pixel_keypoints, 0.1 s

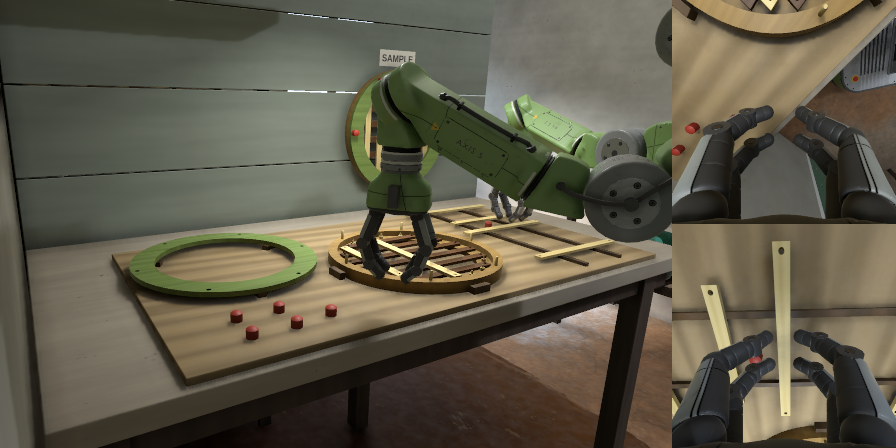R 445 -22 1306, -3 97 26, 53 23 -82, 22, tips 18 -19 146, 18 19 146, -18 19 146, -18 -19 146. L 90 68 773, -3 97 25, 95 10 -30, 24, tips 18 20 147, 18 -20 146, -18 -19 146, -18 20 146. Base. Camera 350, 3 -97 -25

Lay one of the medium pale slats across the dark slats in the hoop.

R678419502665486504680492499t500500500i500500500m500500500r500500500 L562449500t500501500i500500500m500500500r500501500 B500500500
